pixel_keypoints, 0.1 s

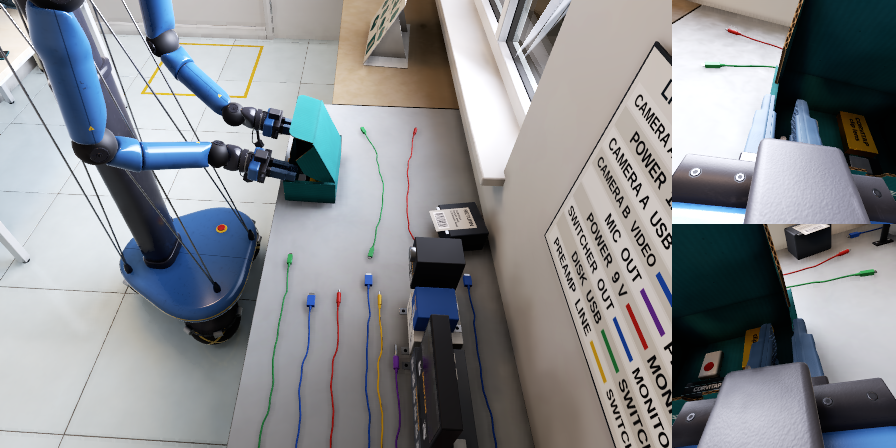R -128 -151 1293, 97 23 9, -13 77 -62, 20. L -108 -307 1428, 97 20 12, -6 72 -69, 20. Base. Camera 1720, 1 -66 -75

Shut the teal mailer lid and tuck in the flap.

R416407500 L430346501 B500500500
